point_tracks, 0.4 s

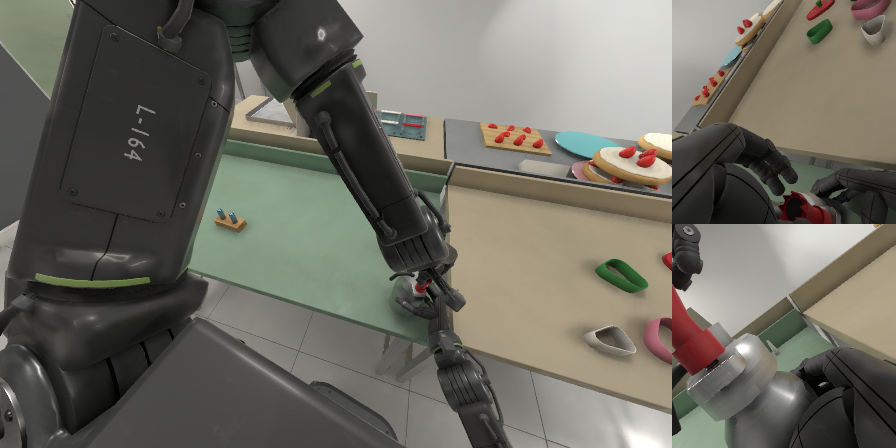R 180 162 550, -67 -40 62, 72 -52 45, 66, tips 13 0 104, 18 78 105, 4 79 106, -10 79 102, -22 76 91. L 182 102 437, 2 67 74, -82 44 -38, 27, tips 12 -18 104, 20 -58 105, 4 -58 104, -9 -36 47, -18 -35 43. Base. Head 27 48. Camera 1399, 0 -67 -75
0: (457.9, 321.9, 0.475)
1: (397.8, 300.8, 0.531)
2: (418.0, 277.9, 0.569)
3: (0.013, 0.000, 0.104)
4: (0.018, 0.078, 0.105)
5: (0.004, 0.079, 0.106)
6: (-0.010, 0.079, 0.102)
7: (-0.022, 0.076, 0.091)
10: (451.0, 236.8, 0.348)
11: (420.3, 281.7, 0.428)
12: (436.3, 269.1, 0.446)
13: (0.012, -0.018, 0.104)
14: (0.020, -0.058, 0.105)
15: (0.004, -0.058, 0.104)
16: (-0.009, -0.036, 0.047)
17: (-0.018, -0.035, 0.043)
base: (0.000, 0.000, 0.000)
head: (0.464, 0.842)

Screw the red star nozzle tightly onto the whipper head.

0: (457.2, 322.0, 0.478)
1: (399.3, 299.1, 0.537)
2: (415.9, 280.4, 0.570)
3: (0.012, 0.051, 0.091)
4: (0.017, 0.050, 0.103)
5: (0.003, 0.064, 0.104)
6: (-0.010, 0.071, 0.102)
7: (-0.021, 0.074, 0.092)
10: (448.5, 237.3, 0.350)
11: (430.7, 286.7, 0.423)
12: (420.6, 264.9, 0.455)
13: (0.013, -0.018, 0.105)
15: (0.005, -0.059, 0.104)
16: (-0.009, -0.036, 0.048)
17: (-0.018, -0.034, 0.046)
